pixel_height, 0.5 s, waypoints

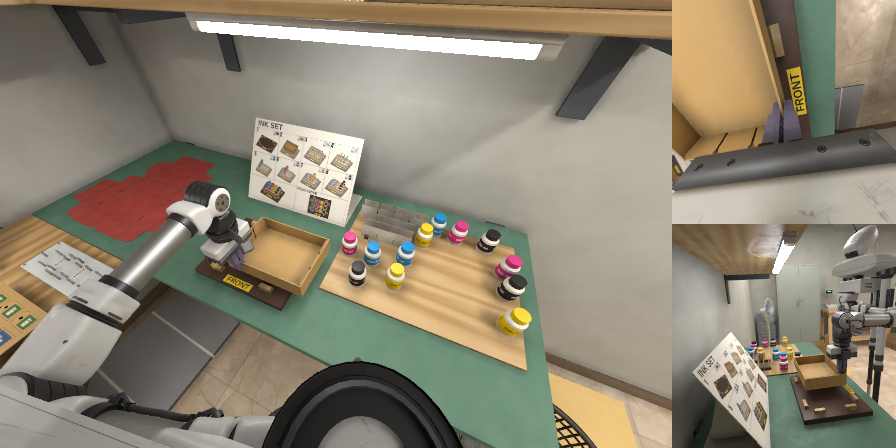R -259 535 371, -1 100 -1, -40 -1 -91, 3. Base. Head 14 46. Camera 623, 0 72 70, 100 0 0

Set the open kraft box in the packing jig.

R227257090500500500501 B500500500
